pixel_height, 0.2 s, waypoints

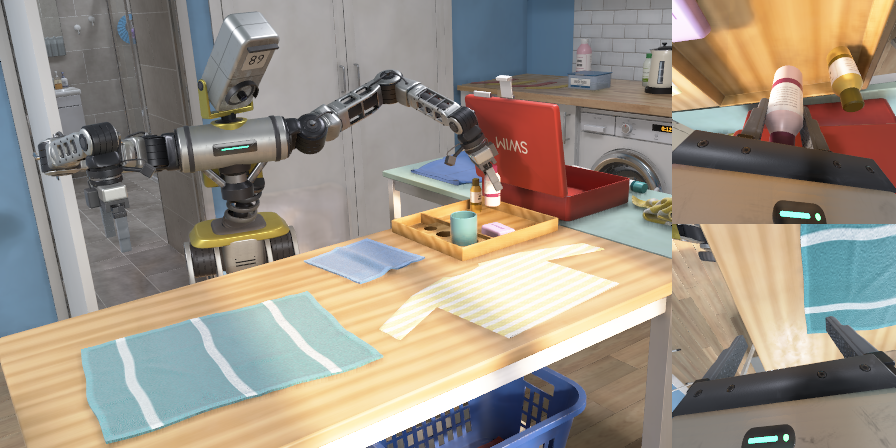R -487 449 1359, 0 100 0, 52 0 -85, 110. L 408 545 1895, 43 90 4, -7 -1 100, 41. Base. Camera 650, -2 32 95, 100 7 0

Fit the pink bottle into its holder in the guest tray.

R117237201 L484186109500516500494 B500500500
